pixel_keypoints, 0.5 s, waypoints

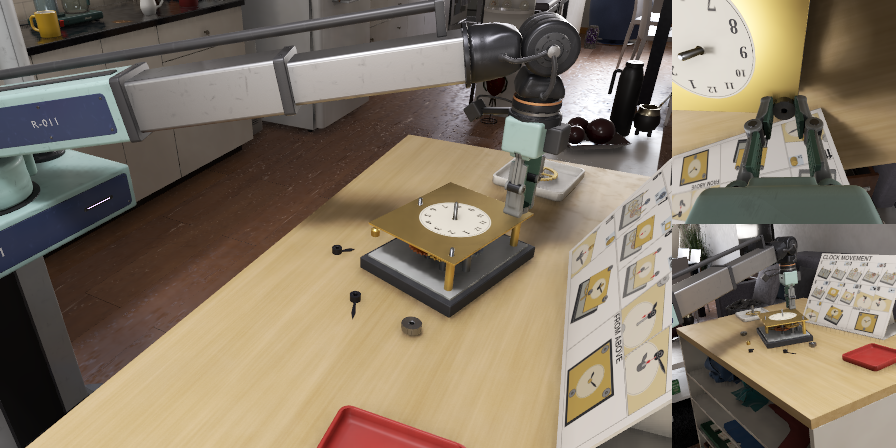R 272 -33 832, 1 87 50, 67 -38 63, 25. Base. Camera 489, -1 -87 -50

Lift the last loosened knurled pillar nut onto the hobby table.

R695351498680480485683453510 B500500500
